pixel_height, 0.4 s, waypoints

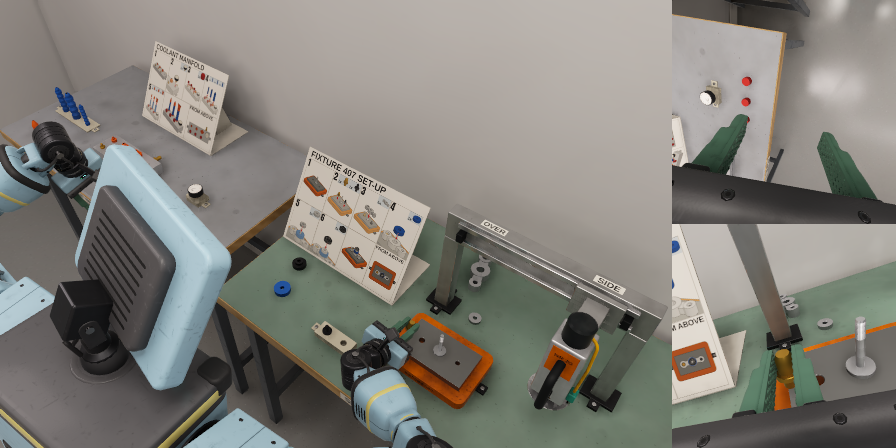R 148 1141 773, 66 24 72, 73 6 -68, 17. L -609 896 1004, 9 96 25, -69 24 -68, 72. Base. Camera 1248, -2 71 70, 100 3 0

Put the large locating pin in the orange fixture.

R421330090504494488483 L100195352 B500500500
